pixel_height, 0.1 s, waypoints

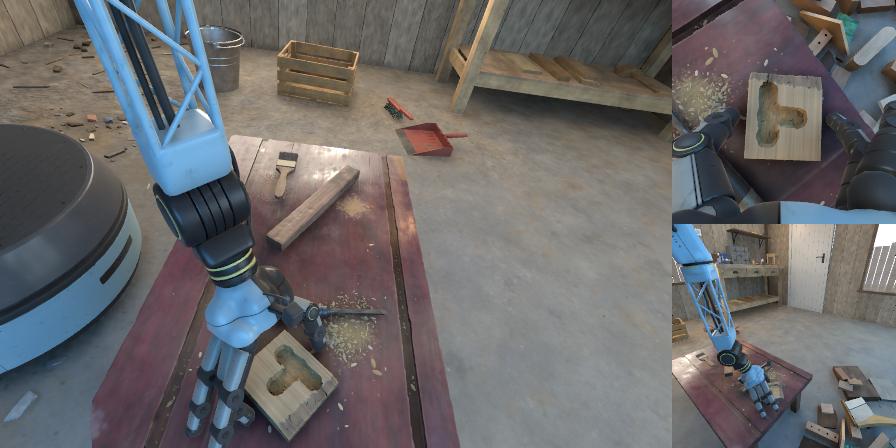R -15 507 205, 39 86 -34, -65 0 -76, 120, tips 0 -73 176, 30 125 156, 0 71 178, -30 125 156. Camera 533, 9 69 72, 99 -13 0

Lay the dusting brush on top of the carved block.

R282371026499501500501t500500500i500499500m500501500r500499500
